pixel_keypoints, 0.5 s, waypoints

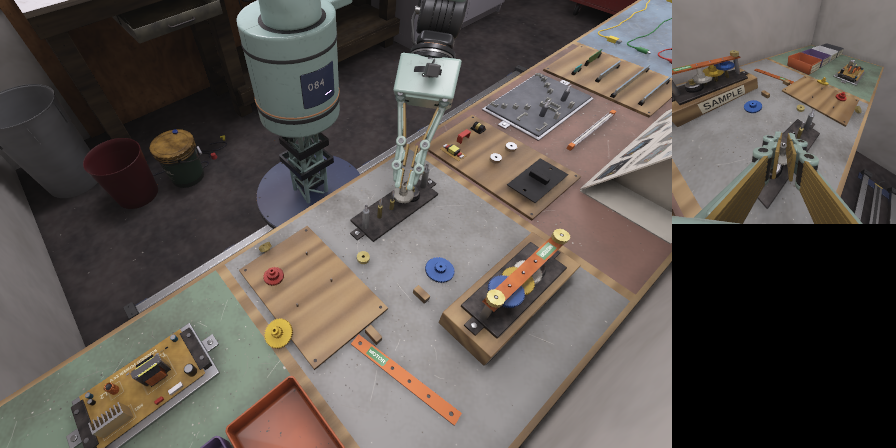R 146 -95 790, -20 98 9, -95 -21 21, 10. Camera 648, -4 -61 -79

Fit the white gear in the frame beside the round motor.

R580347501578435499558429503
